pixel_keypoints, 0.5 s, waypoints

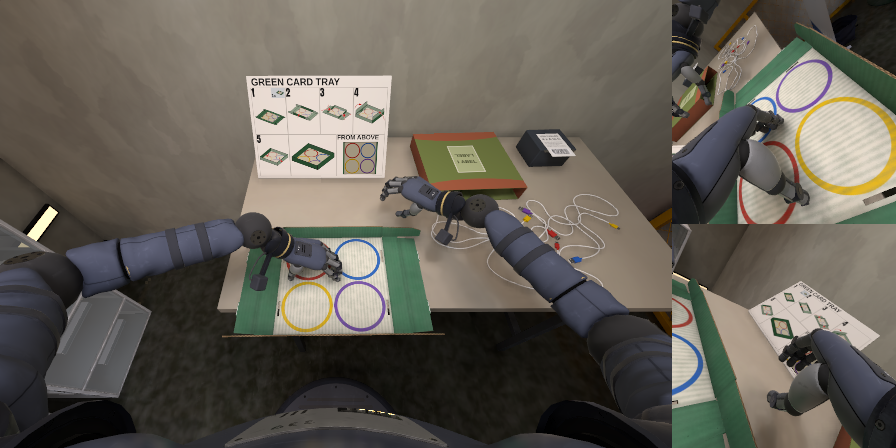R 154 -52 752, -41 22 89, -66 -74 -12, 46, tips 15 17 124, 21 77 126, 4 77 125, -12 78 122, -28 80 109. L -55 134 702, 3 57 82, -100 3 2, 96, tips 15 12 123, 21 -105 124, 5 -105 125, -13 -107 122, -28 -103 103. Base. Head 0 54. Camera 1462, 0 -58 -81

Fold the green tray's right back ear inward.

R588489481565519483549492483t500499501i500500500m500500500r500500500l500500500 L474546514455581509499580513t500499500i500500500m498493501l500499499 B500500500
